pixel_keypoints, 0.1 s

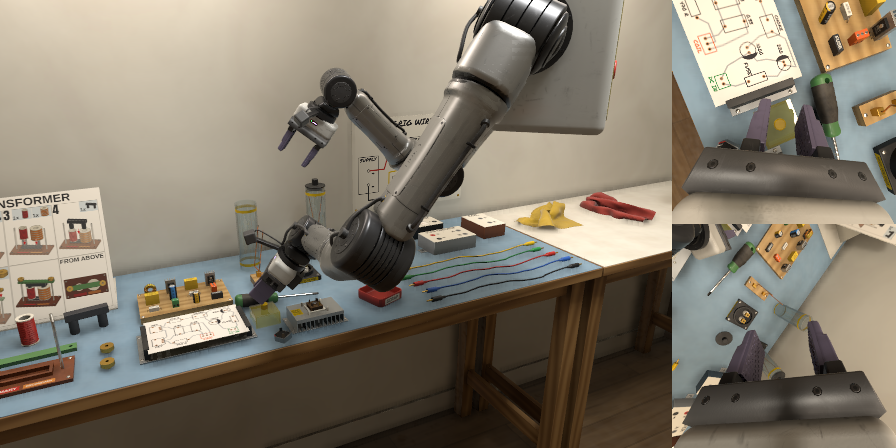R -92 -161 1164, -56 76 34, -82 -57 -5, 53. L -166 148 1135, -65 70 31, 10 -32 94, 32. Base. Camera 1398, -2 -95 -32

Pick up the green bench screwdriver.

R488327500 L461524534430574527428590520 B500500500
